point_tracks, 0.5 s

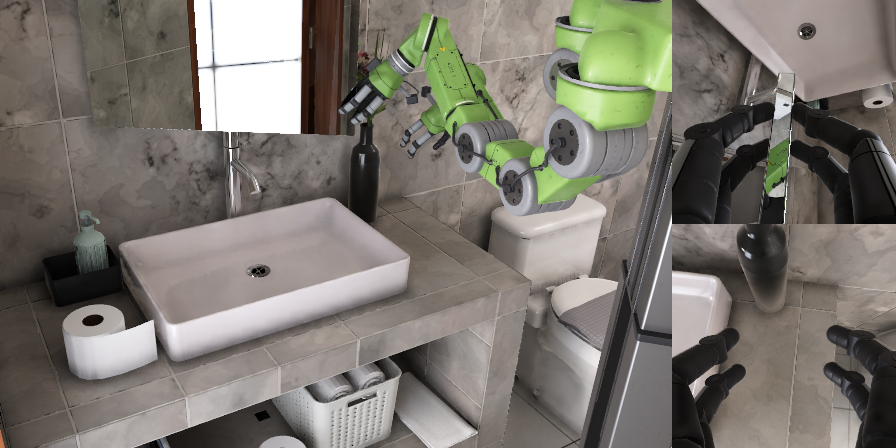R 223 -209 1859, -35 51 79, 79 -30 54, 73, tips 18 -45 146, 18 44 147, -18 44 147, -18 -44 147. L 31 -254 1612, -68 59 44, -9 52 -85, 11, tips 18 12 146, 18 -15 147, -18 -15 147, -18 12 146. Camera 945, 3 -89 -46
0: (441.1, 114.8, 1.764)
1: (406.8, 147.7, 1.834)
2: (432.3, 139.4, 1.884)
3: (0.018, -0.045, 0.146)
4: (0.018, 0.044, 0.147)
5: (-0.018, 0.044, 0.147)
6: (-0.018, -0.044, 0.147)
10: (386.1, 75.6, 1.560)
11: (348.3, 114.2, 1.599)
12: (349.3, 109.0, 1.625)
13: (0.018, 0.012, 0.146)
14: (0.018, -0.015, 0.147)
15: (-0.018, -0.015, 0.147)
16: (-0.018, 0.012, 0.146)

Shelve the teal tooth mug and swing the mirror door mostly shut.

0: (441.4, 114.7, 1.763)
1: (407.1, 147.6, 1.833)
2: (432.5, 139.3, 1.883)
6: (-0.018, -0.045, 0.147)
10: (387.2, 72.4, 1.576)
11: (349.8, 109.8, 1.619)
12: (350.3, 106.4, 1.636)
13: (0.018, 0.004, 0.143)
14: (0.018, -0.002, 0.141)
15: (-0.018, -0.001, 0.141)
16: (-0.018, 0.002, 0.142)
